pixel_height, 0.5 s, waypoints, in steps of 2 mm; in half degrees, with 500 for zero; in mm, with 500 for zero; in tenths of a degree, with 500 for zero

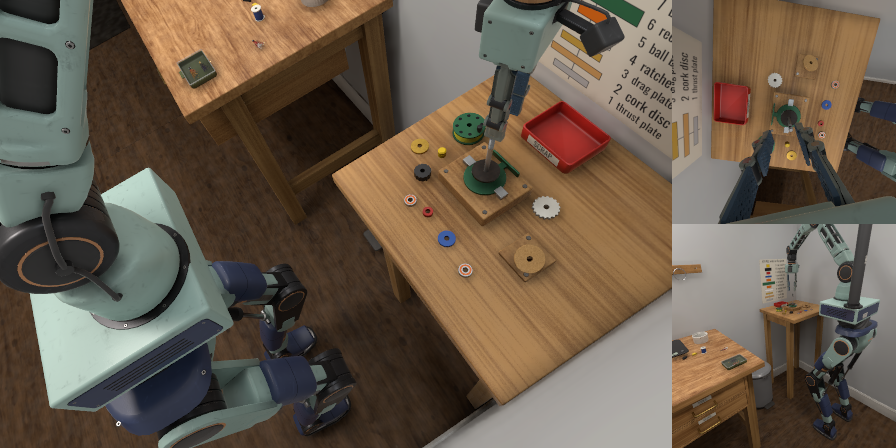R 140 480 397, 0 100 0, -58 0 -81, 39. Base. Camera 1479, -17 87 46, 98 19 0

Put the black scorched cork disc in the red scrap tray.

R491139477500505500515 B500500500
